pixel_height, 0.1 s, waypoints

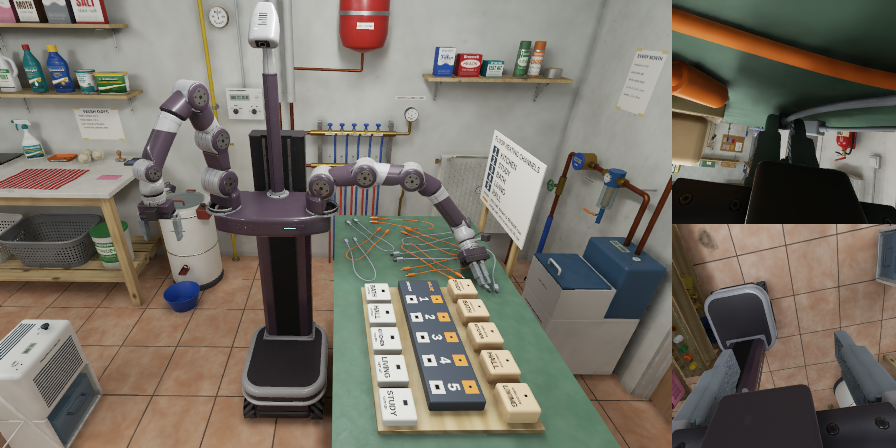R -557 628 1050, 0 100 0, -100 0 1, 94. L 527 802 1046, 24 58 -78, 95 0 30, 12. Base. Camera 823, 1 48 88, 100 -1 0

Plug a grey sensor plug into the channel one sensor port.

R162235195 L483280024500499499488 B501500500
